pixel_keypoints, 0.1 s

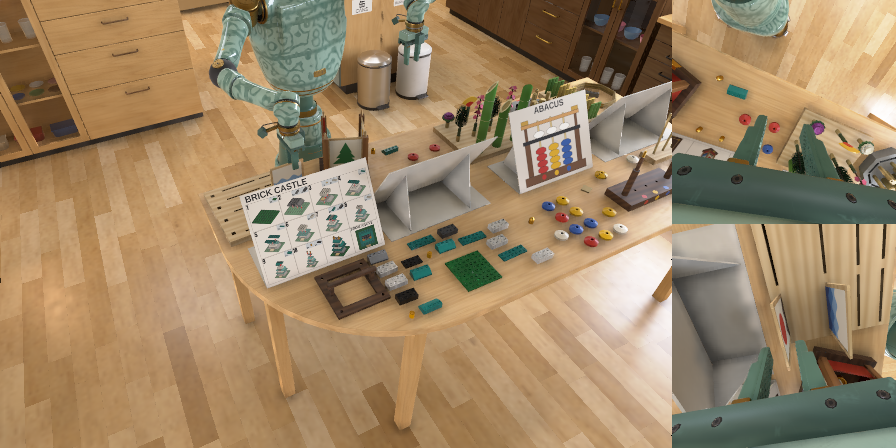R -141 -200 1620, 3 72 69, -48 -60 64, 29. L 294 -640 1936, 2 72 69, 80 -42 42, 40. Base. Camera 1209, -2 -72 -69

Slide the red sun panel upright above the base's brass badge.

R456370514462422513456410513 L576208500 B500500500
